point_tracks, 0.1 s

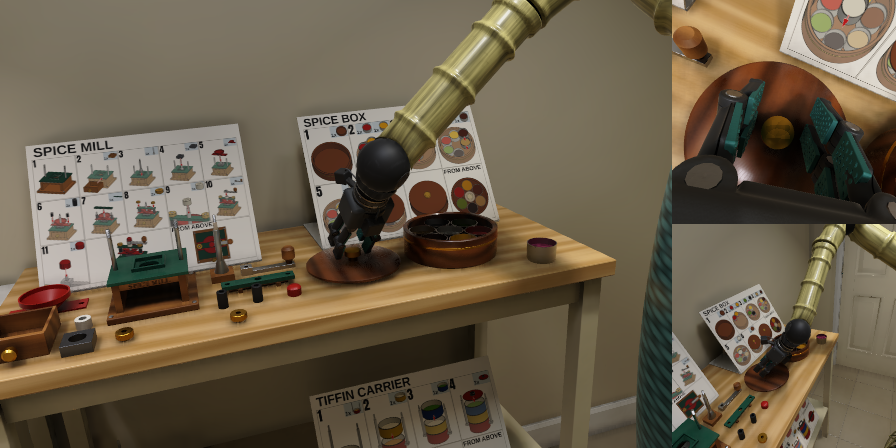R 29 34 1093, -21 55 81, 92 -17 35, 49. Camera 426, -7 -95 -31
0: (365.2, 204.3, 0.996)
1: (333.3, 243.6, 1.081)
2: (365.8, 237.0, 1.105)

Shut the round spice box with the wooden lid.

0: (365.2, 204.4, 0.997)
1: (340.3, 242.3, 1.086)
2: (359.1, 238.5, 1.100)
